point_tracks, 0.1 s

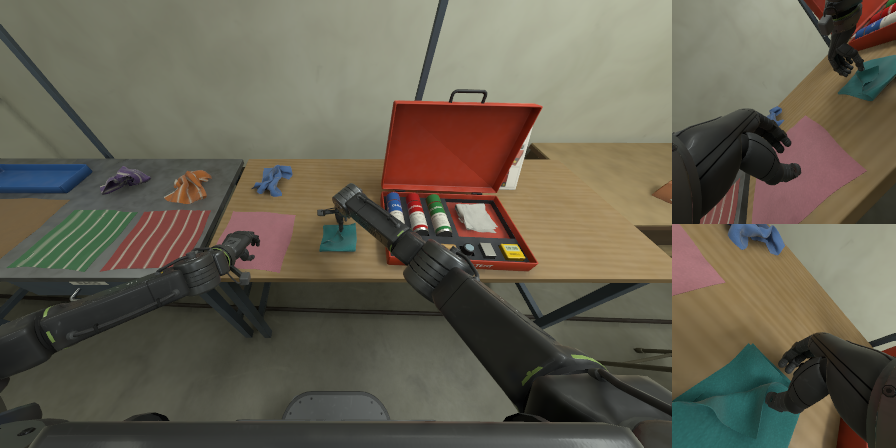R 15 2 797, 1 75 67, -9 -66 74, 36, tips 12 15 104, 18 64 105, 3 63 105, -11 64 102, -23 66 91. L -236 75 643, 6 36 93, -17 92 -35, 24, tips 13 -21 105, 18 -58 105, 3 -57 105, -10 -58 102, -23 -60 92. Base. Head 0 49. Camera 636, 0 -66 -75
0: (339.2, 195.6, 0.717)
1: (339.9, 228.8, 0.776)
2: (338.3, 218.4, 0.818)
3: (0.012, 0.015, 0.104)
4: (0.018, 0.064, 0.105)
5: (0.003, 0.063, 0.105)
6: (-0.011, 0.064, 0.102)
7: (-0.023, 0.066, 0.091)
10: (232.5, 236.0, 0.531)
11: (250.4, 256.5, 0.635)
12: (254.9, 241.7, 0.650)
13: (0.013, -0.021, 0.105)
14: (0.018, -0.058, 0.105)
15: (0.003, -0.057, 0.105)
16: (-0.010, -0.058, 0.102)
17: (-0.023, -0.060, 0.092)
base: (0.000, 0.000, 0.000)
head: (0.002, 0.851)

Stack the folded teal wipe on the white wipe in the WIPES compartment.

0: (339.3, 194.1, 0.708)
1: (339.7, 226.5, 0.775)
2: (338.1, 215.2, 0.814)
3: (0.012, 0.015, 0.105)
5: (0.004, 0.063, 0.105)
7: (-0.024, 0.066, 0.091)
10: (232.5, 236.0, 0.531)
11: (250.4, 256.6, 0.635)
12: (255.0, 241.6, 0.650)
13: (0.013, -0.020, 0.105)
15: (0.003, -0.058, 0.105)
head: (0.004, 0.850)
